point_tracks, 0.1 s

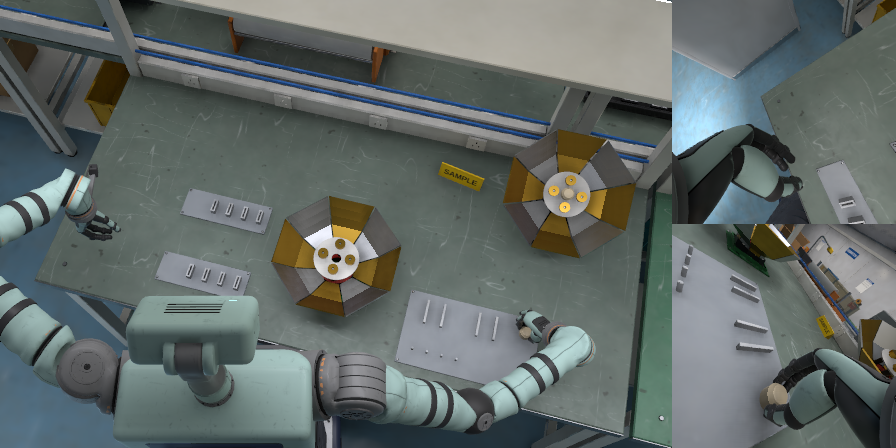R 463 261 1728, 1 41 91, -43 -82 37, 23, tips 12 21 105, 20 56 106, 5 56 105. L -520 17 1648, 61 34 72, 79 -38 -48, 16, tips 13 -25 105, 20 -54 105, 6 -54 106. Base. Camera 1718, -1 -41 -91
0: (537.9, 316.3, 1.619)
1: (530.3, 338.4, 1.720)
2: (521.0, 322.9, 1.736)
3: (0.012, 0.021, 0.105)
4: (0.020, 0.056, 0.106)
5: (0.005, 0.056, 0.105)
10: (65.0, 212.2, 1.561)
11: (115.6, 227.3, 1.639)
12: (105.6, 233.2, 1.656)
13: (0.013, -0.025, 0.105)
14: (0.020, -0.054, 0.105)
15: (0.006, -0.054, 0.106)
base: (0.000, 0.000, 0.000)

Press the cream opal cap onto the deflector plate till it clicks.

0: (537.9, 316.3, 1.619)
1: (528.6, 335.6, 1.723)
2: (522.7, 325.7, 1.733)
3: (0.015, 0.046, 0.096)
4: (0.018, 0.041, 0.101)
5: (0.004, 0.045, 0.100)
10: (65.0, 212.2, 1.561)
11: (115.7, 227.2, 1.639)
12: (105.6, 233.3, 1.657)
14: (0.020, -0.053, 0.105)
